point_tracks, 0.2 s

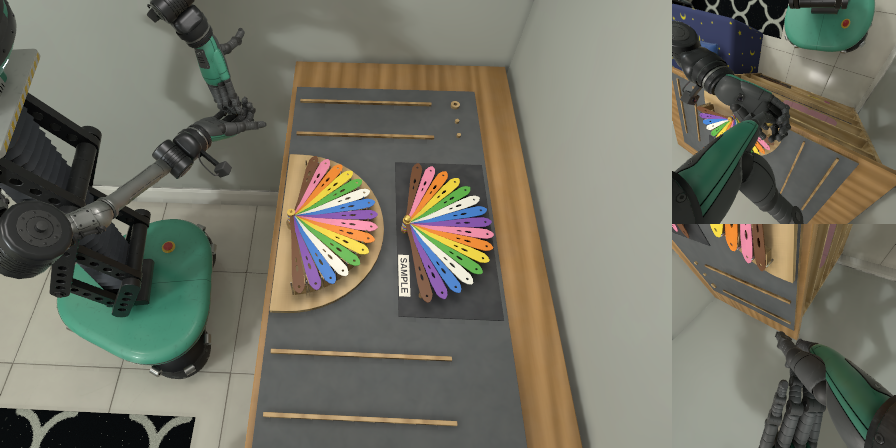R -206 -289 1068, 44 -90 -2, 23 10 97, 0, tips 65 96 80, 23 80 105, 4 84 111, -14 79 106, -32 69 91. L -212 -339 1083, 61 -11 78, 15 -96 -25, 96, tips 15 36 106, 23 -129 107, 3 -130 109, -13 -131 104, -31 -125 83. Base. Camera 1768, -1 -53 -85
0: (218.4, 141.3, 1.070)
1: (240.2, 91.0, 1.058)
2: (244.0, 94.2, 1.077)
3: (0.065, 0.096, 0.080)
4: (0.023, 0.080, 0.105)
5: (0.004, 0.084, 0.111)
6: (-0.014, 0.079, 0.106)
7: (-0.032, 0.069, 0.091)
10: (195.8, 64.1, 0.989)
11: (243.4, 45.1, 1.068)
12: (238.0, 98.5, 1.097)
13: (0.015, 0.036, 0.106)
14: (0.023, -0.129, 0.107)
15: (0.003, -0.130, 0.109)
16: (-0.013, -0.131, 0.104)
17: (-0.031, -0.125, 0.083)
base: (0.000, 0.000, 0.000)

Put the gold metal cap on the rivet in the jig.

0: (218.6, 141.3, 1.070)
1: (240.3, 90.9, 1.058)
2: (244.1, 94.1, 1.077)
6: (-0.013, 0.079, 0.106)
10: (195.9, 64.0, 0.989)
11: (243.4, 45.0, 1.068)
12: (238.0, 98.4, 1.097)
13: (0.016, 0.037, 0.106)
14: (0.000, -0.127, 0.104)
15: (0.025, -0.127, 0.108)
16: (-0.012, -0.130, 0.104)
17: (-0.030, -0.125, 0.083)
base: (0.030, -0.002, -0.016)
